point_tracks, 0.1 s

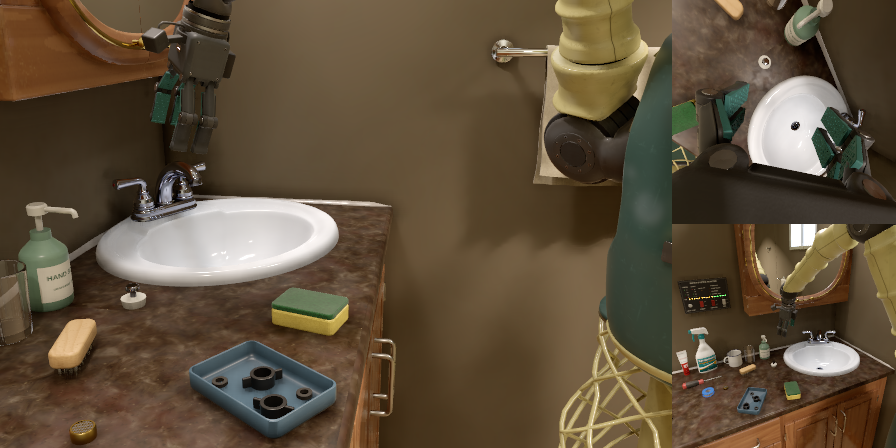R -229 -135 884, -33 86 38, -49 -50 72, 91. Camera 397, 1 -95 -31
0: (197.7, 49.7, 0.839)
1: (189.5, 145.8, 0.845)
2: (166.2, 115.8, 0.924)

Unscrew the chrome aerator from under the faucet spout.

0: (225.1, 75.3, 0.864)
1: (198.7, 163.9, 0.875)
2: (183.9, 127.5, 0.948)
